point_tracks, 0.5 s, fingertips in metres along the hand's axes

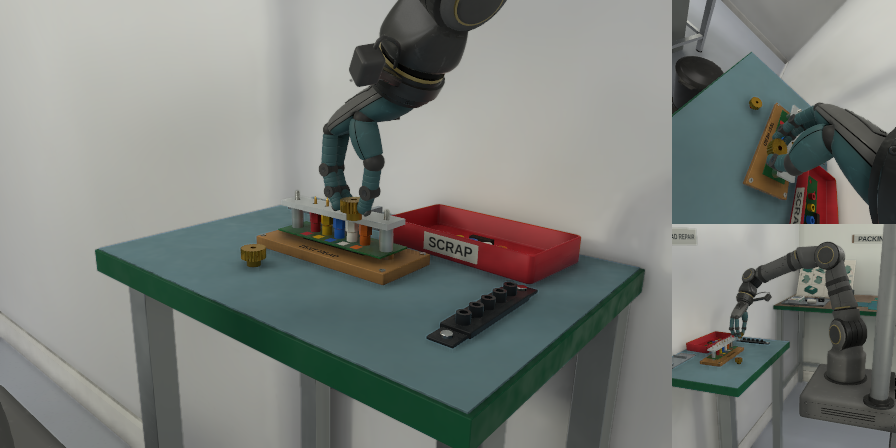R 15 -23 551, -1 96 27, -58 -22 78, 19, tips 12 22 104, 21 52 106, 5 55 105. Base. Camera 206, 0 -96 -27
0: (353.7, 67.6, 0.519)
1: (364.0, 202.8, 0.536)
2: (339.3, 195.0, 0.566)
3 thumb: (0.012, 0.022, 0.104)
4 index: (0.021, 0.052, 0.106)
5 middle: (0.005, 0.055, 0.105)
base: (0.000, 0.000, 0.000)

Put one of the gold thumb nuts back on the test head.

0: (387.2, 54.6, 0.538)
1: (394.1, 183.6, 0.564)
2: (372.6, 180.7, 0.576)
3 thumb: (0.015, 0.036, 0.101)
4 index: (0.019, 0.045, 0.104)
5 middle: (0.005, 0.050, 0.103)
